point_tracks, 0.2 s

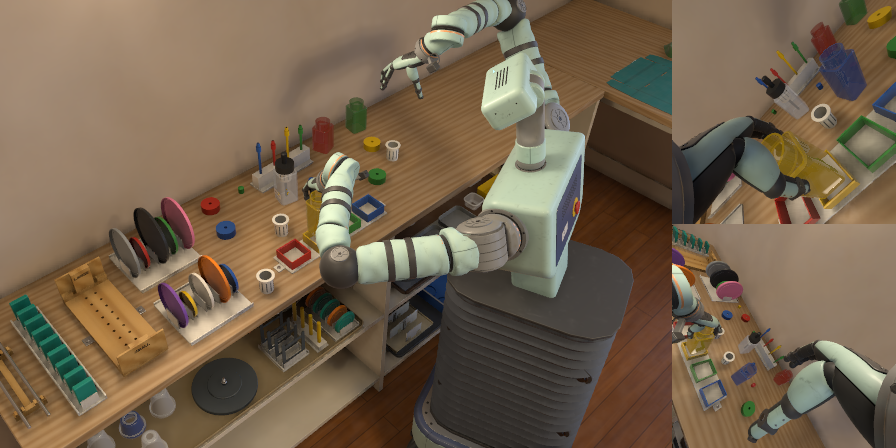R 163 -331 1750, 0 73 68, -89 -31 34, 81, tips 13 -10 103, 18 89 104, 3 90 105. L -44 -48 1853, 0 74 67, 67 50 -55, 50, tips 13 -8 105, 20 -71 106, 6 -71 105. Base. Camera 1361, 0 -73 -68
0: (403.7, 45.8, 1.668)
1: (419.6, 94.5, 1.733)
2: (382.2, 84.5, 1.767)
3: (0.013, -0.010, 0.103)
4: (0.018, 0.089, 0.104)
5: (0.003, 0.090, 0.105)
10: (317.7, 168.2, 1.773)
11: (327.2, 211.1, 1.834)
12: (309.6, 198.2, 1.873)
13: (0.013, -0.008, 0.105)
14: (0.020, -0.071, 0.106)
15: (0.006, -0.071, 0.105)
base: (0.000, 0.000, 0.000)

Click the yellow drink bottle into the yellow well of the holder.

0: (403.7, 45.8, 1.668)
1: (419.6, 94.6, 1.733)
2: (382.2, 84.6, 1.767)
10: (318.0, 172.3, 1.781)
11: (325.1, 213.6, 1.846)
12: (311.2, 203.3, 1.876)
13: (0.015, -0.034, 0.100)
14: (0.019, -0.059, 0.105)
15: (0.005, -0.058, 0.103)
base: (0.000, 0.000, 0.001)
